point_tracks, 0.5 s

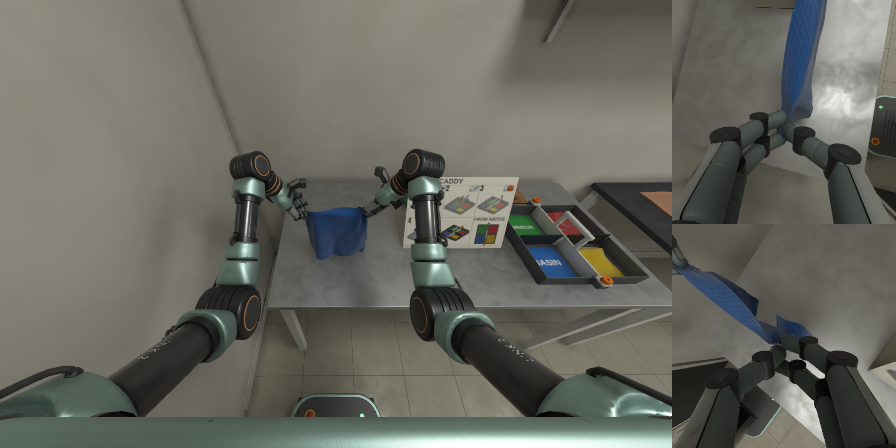R 103 -40 707, -41 39 82, 77 -33 55, 0, tips 0 -6 145, 12 5 147, -12 -6 144. L -106 -39 721, 41 40 82, 16 86 -49, 0, tips 0 6 145, 12 -5 147, -12 -4 147. Base. Head 0 49. Camera 1595, 0 -66 -75
0: (391.3, 190.9, 0.609)
1: (365.6, 211.3, 0.702)
2: (369.9, 209.4, 0.713)
3: (0.000, -0.006, 0.145)
4: (0.012, 0.005, 0.147)
5: (-0.012, -0.006, 0.144)
10: (279.4, 192.0, 0.623)
11: (302.5, 213.6, 0.716)
12: (302.0, 208.4, 0.726)
13: (0.000, 0.006, 0.145)
14: (0.012, -0.005, 0.147)
15: (-0.012, -0.004, 0.147)
base: (0.000, 0.000, 0.000)
head: (0.000, 0.849)

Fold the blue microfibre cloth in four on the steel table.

0: (388.3, 185.3, 0.623)
1: (364.8, 206.1, 0.719)
2: (369.3, 204.3, 0.729)
3: (0.000, 0.007, 0.138)
4: (0.012, -0.008, 0.141)
5: (-0.012, -0.012, 0.141)
10: (282.1, 186.8, 0.639)
11: (303.2, 208.5, 0.735)
12: (302.6, 203.5, 0.744)
13: (0.000, -0.016, 0.133)
14: (0.012, 0.011, 0.139)
15: (-0.012, 0.014, 0.138)
